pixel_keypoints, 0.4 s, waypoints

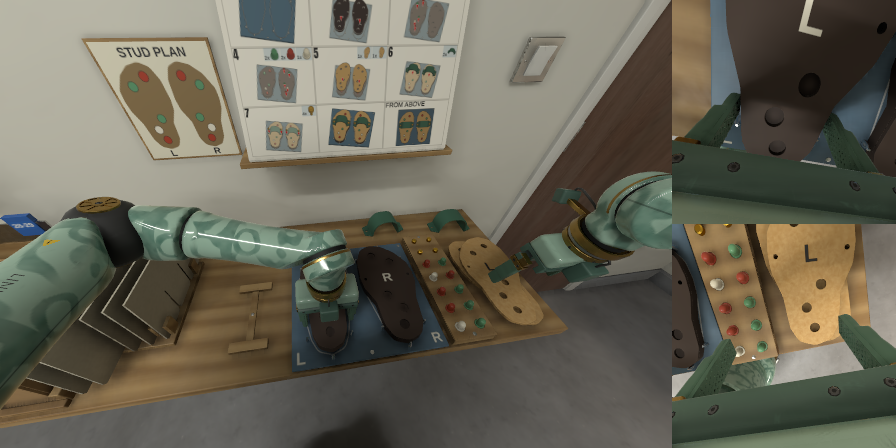R 368 95 438, -4 54 84, 99 -9 10, 110. L -17 201 485, 0 73 68, 99 -10 11, 88. Base. Head 0 43. Camera 508, 0 -74 -68

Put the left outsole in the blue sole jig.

R745528500 L490600525513636520469647523 B500500500 E499500
